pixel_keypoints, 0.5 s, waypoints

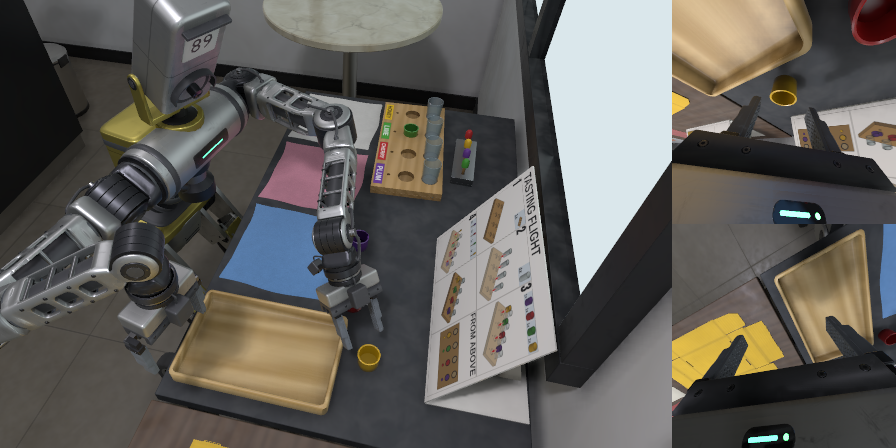R -257 178 764, -1 68 73, 43 -66 62, 110. L 51 210 915, 27 91 32, 84 -39 38, 62. Base. Camera 1665, 1 -68 -73

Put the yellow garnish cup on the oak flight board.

R321599500 L516614516 B500500500
